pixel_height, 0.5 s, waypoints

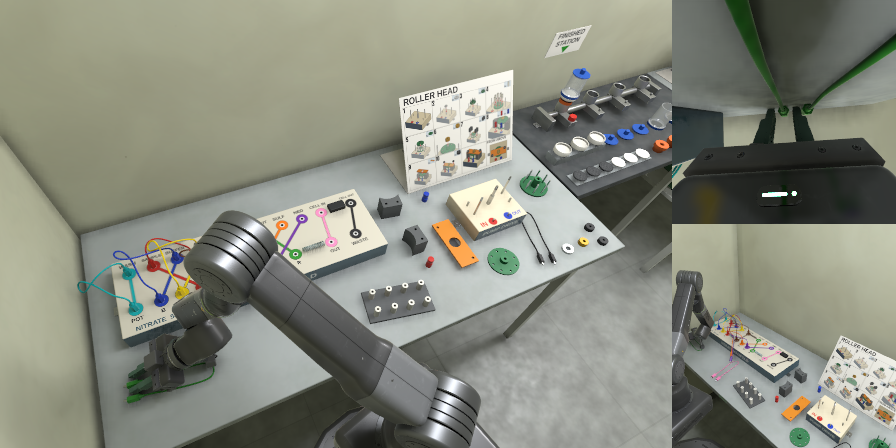R -402 992 287, -79 55 -28, 33 0 -94, 24. Base. Camera 1009, 4 80 60, 100 -5 0

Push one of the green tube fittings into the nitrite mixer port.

R134379030500500500476 B500500500
